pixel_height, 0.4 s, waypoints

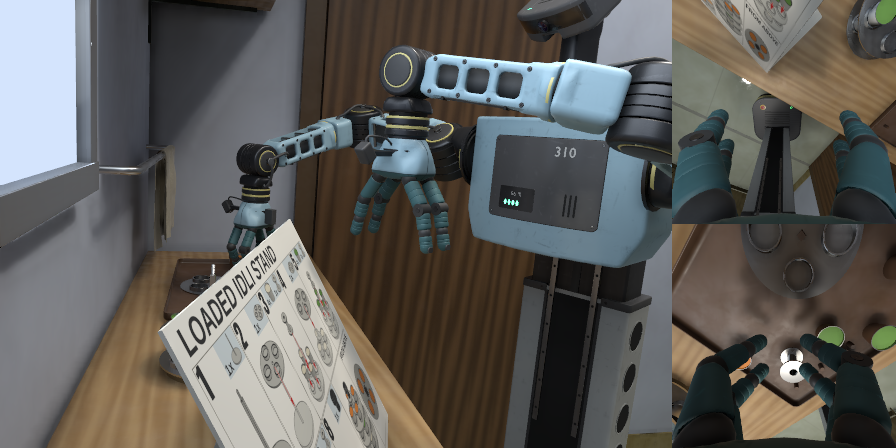R -159 296 1168, -1 100 0, 55 1 83, 33, tips 18 -25 131, 19 25 131, -19 25 131, -19 -25 131. L 98 140 779, 0 100 0, -67 0 74, 112, tips 19 66 131, 19 -66 131, -19 -66 131, -19 66 131. Base. Camera 386, 1 17 99, 100 -7 0

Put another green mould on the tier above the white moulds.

R295263062500541499501t500500500i500501500m500500500r500500500 L397232246500500500500 B500500500
